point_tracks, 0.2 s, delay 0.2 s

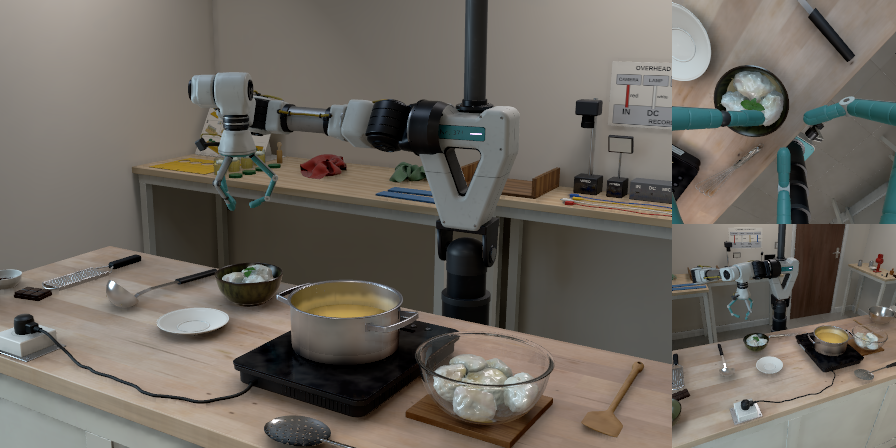R -223 -18 1934, 1 97 24, 42 -22 88, 46, tips 0 -29 167, 26 15 167, -25 14 168. Base. Camera 646, -1 -97 -25
0: (236.8, 164.3, 1.905)
1: (231.1, 218.4, 1.905)
2: (246.0, 212.3, 1.963)
3: (0.000, -0.029, 0.167)
4: (0.026, 0.015, 0.167)
5: (-0.025, 0.014, 0.168)
base: (0.000, 0.000, 0.000)

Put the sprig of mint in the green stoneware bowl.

0: (231.6, 140.1, 1.930)
1: (226.0, 193.6, 1.931)
2: (240.9, 188.1, 1.989)
4: (0.026, 0.015, 0.168)
5: (-0.026, 0.014, 0.168)
